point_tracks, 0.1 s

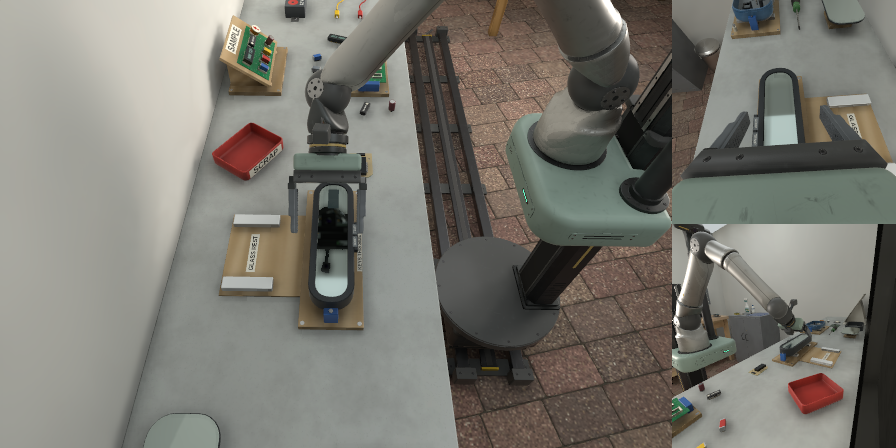R -15 4 752, -1 100 6, -100 -1 1, 100. Camera 709, 0 -59 -81
0: (327.1, 154.0, 0.745)
1: (361.7, 225.5, 0.752)
2: (291.1, 224.7, 0.753)

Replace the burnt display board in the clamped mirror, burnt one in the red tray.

0: (328.4, 154.0, 0.748)
1: (362.9, 225.3, 0.755)
2: (292.6, 224.5, 0.755)
